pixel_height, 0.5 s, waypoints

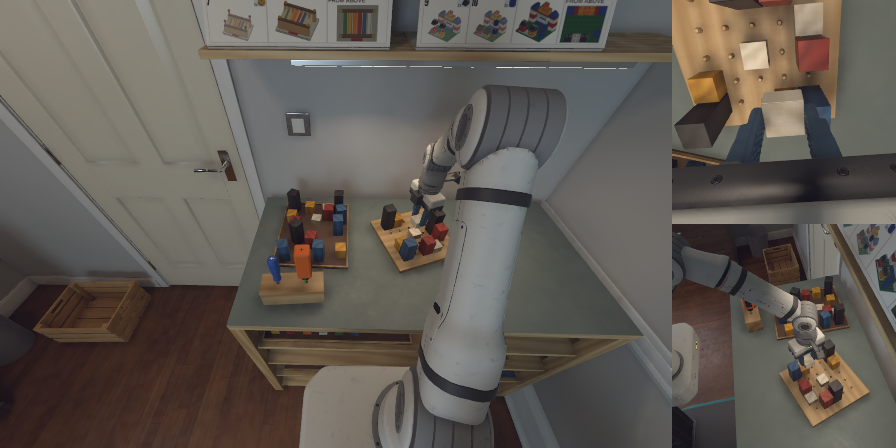R 273 588 592, 0 100 0, 32 0 -95, 36. Base. Camera 755, 0 72 69, 100 0 0

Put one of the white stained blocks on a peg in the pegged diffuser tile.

R414230100499500501492 B500500500
